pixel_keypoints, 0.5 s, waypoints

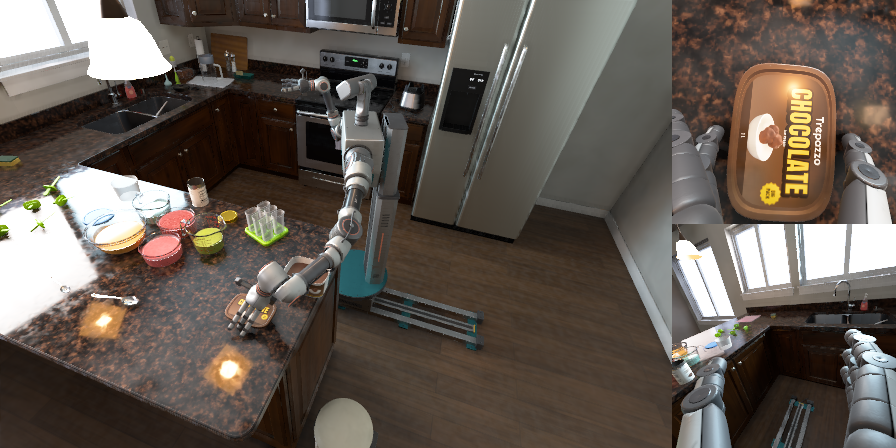R -307 -816 1999, -99 9 -7, -11 -57 81, 126, tips 0 -75 145, 23 74 147, 0 74 147, -23 74 147. L -300 300 1186, -45 59 67, 33 -58 74, 126, tips 0 76 145, 23 -102 130, 0 -75 146, -23 -102 130. Base. Camera 1005, 4 -78 -63

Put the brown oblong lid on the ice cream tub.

R468293499448300499448291499 L425603502424605498405648506t500490501i500500500m500507501r500500500 B500500500
